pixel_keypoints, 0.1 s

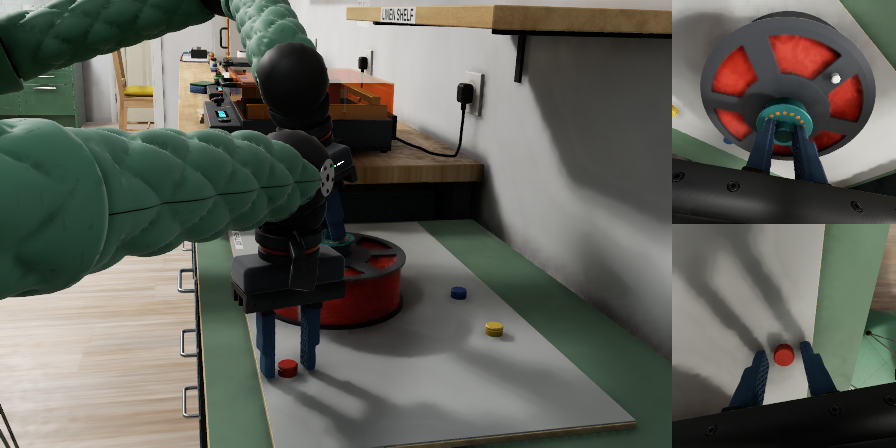R -52 149 767, -3 96 29, -90 10 -43, 36. L -8 5 944, 21 86 46, -61 -25 75, 20. Camera 388, 3 -96 -29

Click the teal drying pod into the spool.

R452548499475696499427710500 L473404507488522498497527514
